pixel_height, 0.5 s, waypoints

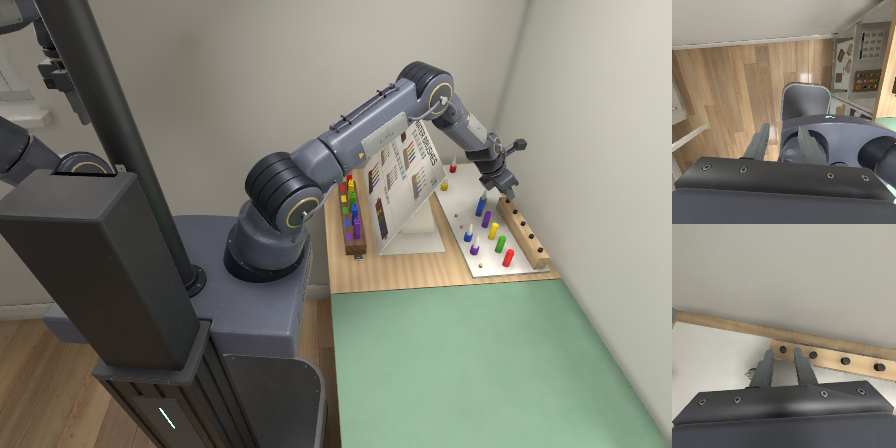R 486 708 919, 56 81 20, 34 0 -94, 28. L -522 383 778, 0 100 0, 100 0 -9, 40. Base. Camera 806, -1 67 74, 100 2 0

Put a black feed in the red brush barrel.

R506196075501501500500 L095117422 B500500500
